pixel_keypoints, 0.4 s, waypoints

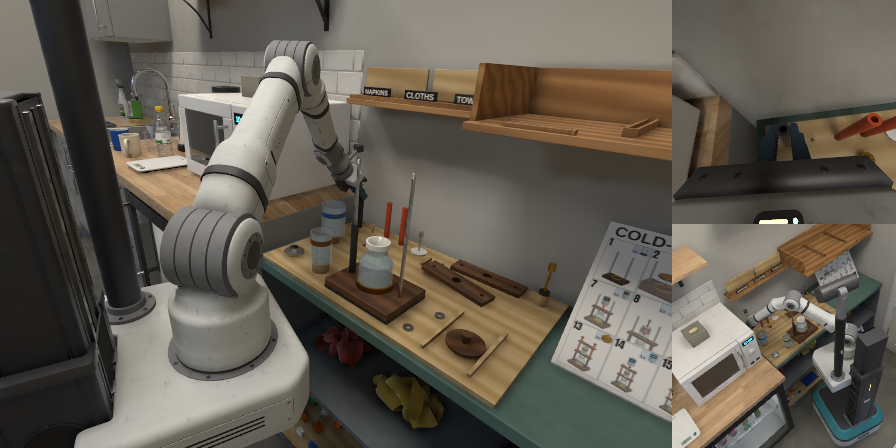R 86 -99 1213, 48 52 71, 66 32 -68, 17. Base. Camera 520, 4 -92 -40

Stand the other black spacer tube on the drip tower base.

R510389452524425451529427460 B500500500
